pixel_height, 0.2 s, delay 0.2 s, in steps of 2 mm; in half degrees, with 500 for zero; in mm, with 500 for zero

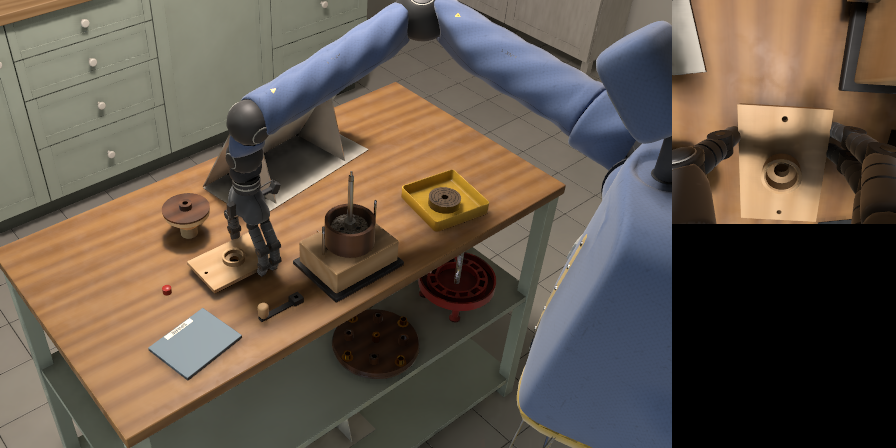R -177 1241 1378, 0 100 0, 62 0 -79, 110, tips 0 -67 177, 15 65 179, -15 65 179. Camera 2122, 1 64 76, 100 -1 0

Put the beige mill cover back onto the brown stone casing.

R250228470500500500485t500526499i500480500m500479500
